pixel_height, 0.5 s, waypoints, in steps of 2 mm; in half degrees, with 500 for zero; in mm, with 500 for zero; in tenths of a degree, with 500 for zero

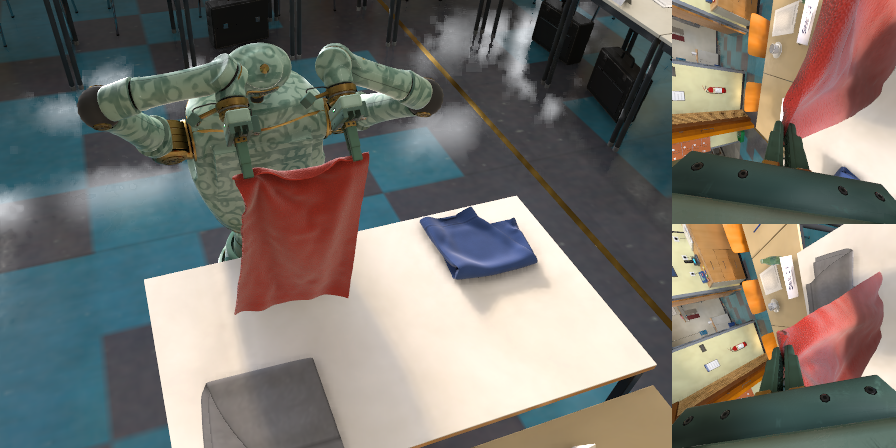R -150 804 962, 25 64 -73, -20 77 61, 4. L 76 809 1036, 25 65 -72, -20 76 62, 4. Base. Camera 2150, 3 70 71, 100 -4 0

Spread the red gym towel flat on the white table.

R248171673499500500496 L356154671499500500496 B468570498
